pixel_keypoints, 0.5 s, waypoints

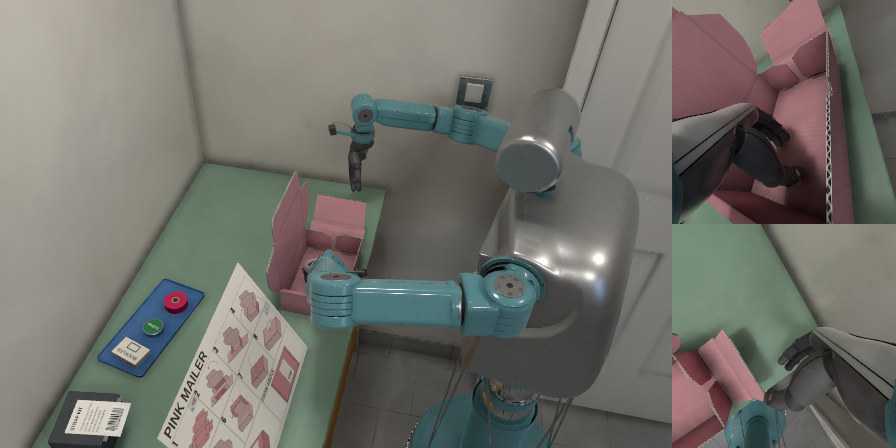R 57 -106 1764, 3 100 2, -5 -1 100, 45, tips 15 17 124, 21 76 125, 4 77 125. L -47 173 1642, -1 73 69, 41 63 -66, 45, tips 15 -17 124, 21 -77 125, 4 -77 125. Base. Camera 2085, 1 -73 -68

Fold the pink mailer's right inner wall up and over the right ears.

R514422517515485520514485515t501500500i500500500m500500500 L481556505486615506477592503t501495500i500499501m500500500
